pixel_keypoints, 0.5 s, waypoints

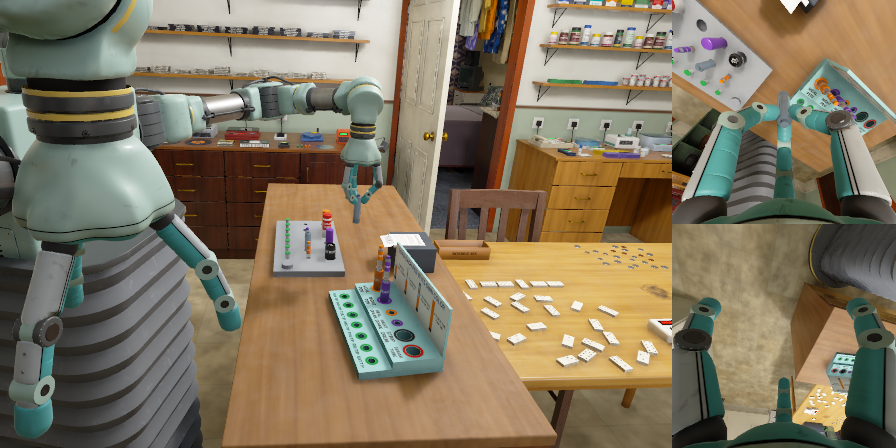R -163 81 344, -4 93 38, 17 -36 92, 142, tips 0 -82 147, 71 41 147, -71 41 147. L 54 -64 1120, -5 92 38, 98 12 -18, 12, tips 0 14 146, 12 -7 145, -12 -7 145. Base. Camera 592, 4 -93 -37

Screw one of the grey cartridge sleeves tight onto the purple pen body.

R258431499 L553405394552485400543484396t500487493i484510490m516509490 B500500500
